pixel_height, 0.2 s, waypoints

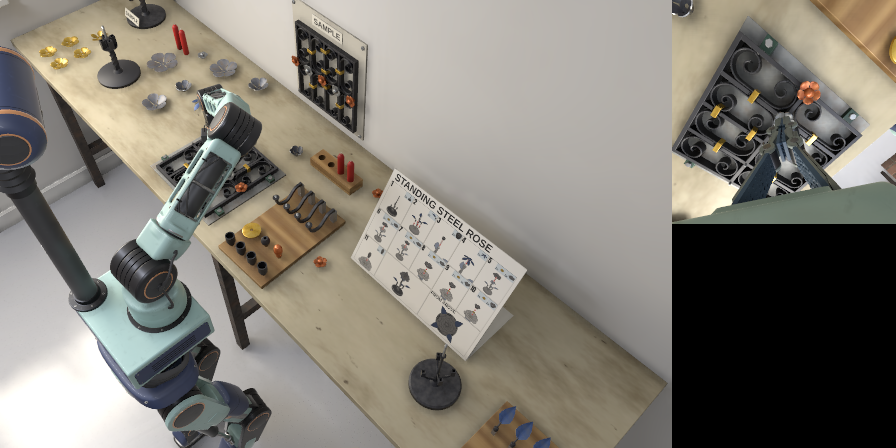R -333 1409 1274, 0 100 1, 10 1 -99, 0. Base. Camera 1468, 0 80 60, 100 0 0

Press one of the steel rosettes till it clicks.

R227166078499500501540 B500500500
